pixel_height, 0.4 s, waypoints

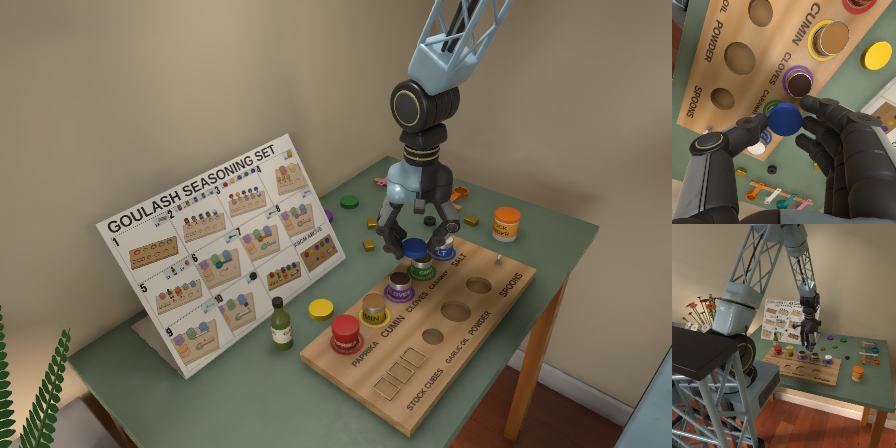R 126 562 731, 0 100 0, -98 0 20, 44, tips 0 -33 176, 30 29 177, 0 35 179, -30 29 177. Camera 686, -3 58 82, 100 5 0

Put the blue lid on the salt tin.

R440218121501514499485t500501500i500501501m500495499r500501501
